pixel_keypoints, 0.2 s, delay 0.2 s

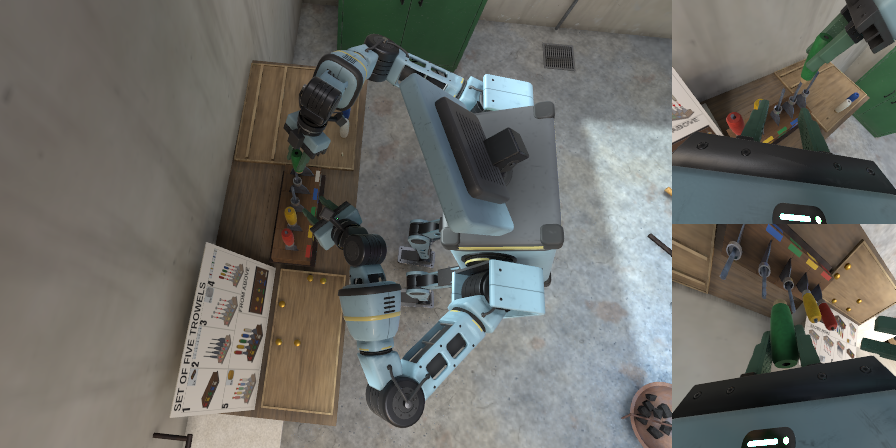R -103 -164 1036, -34 53 78, 64 73 -22, 31. L -52 -42 999, -55 -47 70, 77 -60 21, 42. Base. Camera 1282, 2 -31 -95

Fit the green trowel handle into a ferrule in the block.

R465376485450420483454428489 L505508500 B500500500
